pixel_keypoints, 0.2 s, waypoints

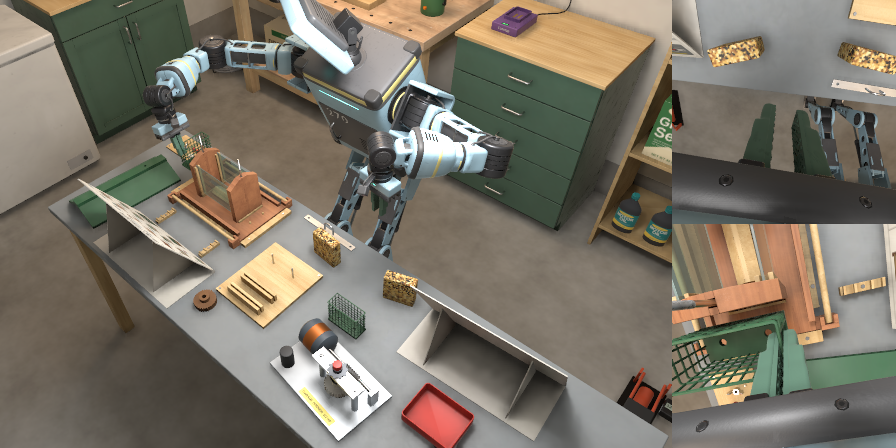R -535 -252 2000, 22 79 57, -67 54 -51, 2. L 120 -43 1605, 3 69 72, -67 -52 53, 17. Base. Camera 1440, -3 -70 -72

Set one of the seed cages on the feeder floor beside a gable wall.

R337362519350405517347408519 L543427500 B500500500
